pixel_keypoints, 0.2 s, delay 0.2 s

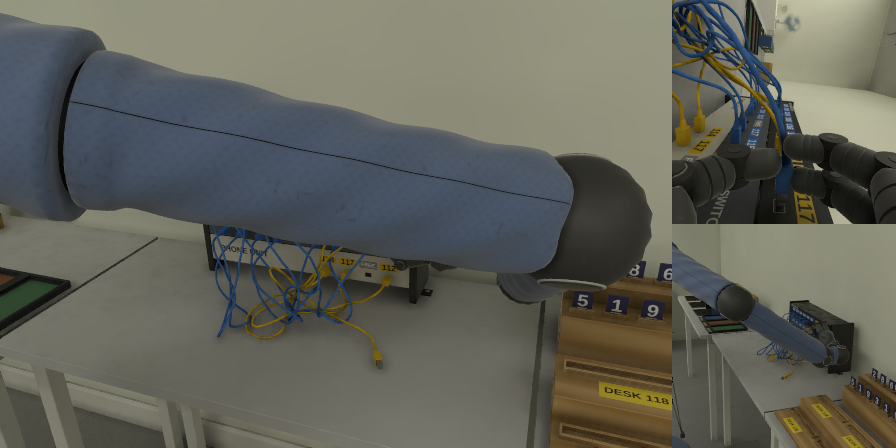R 85 10 1089, -90 -18 40, -2 -89 -45, 3, tips 0 -13 158, 15 9 158, -15 15 161. Base. Camera 624, -4 -92 -39

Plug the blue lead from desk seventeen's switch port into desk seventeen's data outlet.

R603522505543510503543498506t500515490i500492495m500484492
